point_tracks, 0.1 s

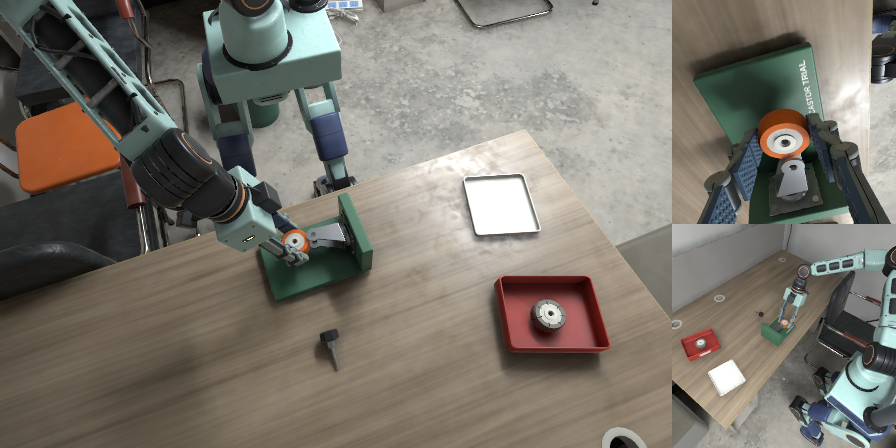R -75 30 698, 37 33 87, -33 -83 45, 48. Base. Camera 693, -5 -47 -88
0: (252.4, 216.7, 0.594)
1: (296.5, 258.2, 0.682)
2: (285.2, 224.2, 0.713)
base: (0.000, 0.000, 0.000)

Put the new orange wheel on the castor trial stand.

0: (261.1, 213.8, 0.595)
1: (303.0, 252.9, 0.686)
2: (293.3, 224.3, 0.713)
